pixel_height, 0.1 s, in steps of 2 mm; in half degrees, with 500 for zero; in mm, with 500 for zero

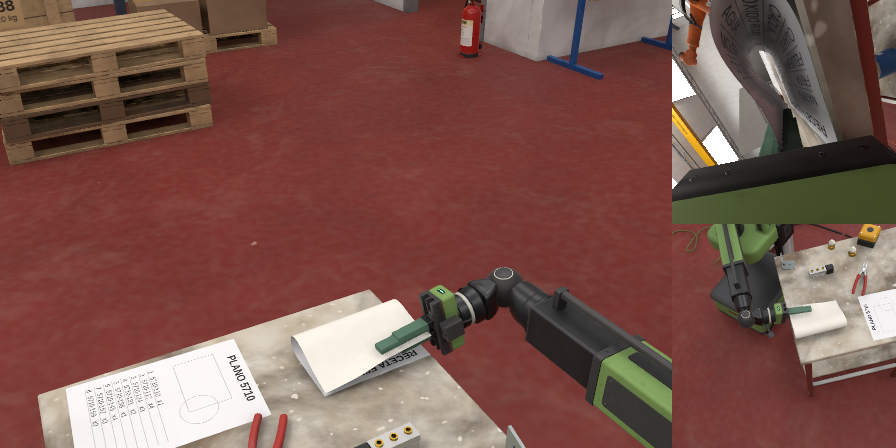R 60 781 910, -88 17 -44, 23 97 -7, 2. Camera 1611, -2 50 87, 100 3 0

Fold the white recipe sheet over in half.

R384349415500500500498
